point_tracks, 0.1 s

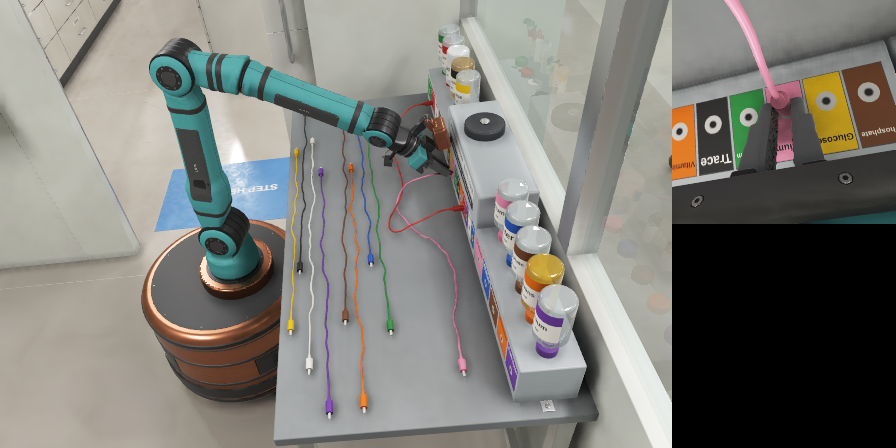R 297 -149 1543, 80 44 41, 0 -68 73, 13. Camera 1031, -11 -73 -68
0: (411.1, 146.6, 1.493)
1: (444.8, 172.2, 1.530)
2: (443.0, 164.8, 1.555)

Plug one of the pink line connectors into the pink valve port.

0: (414.4, 146.2, 1.493)
1: (447.9, 170.1, 1.534)
2: (446.8, 165.5, 1.549)
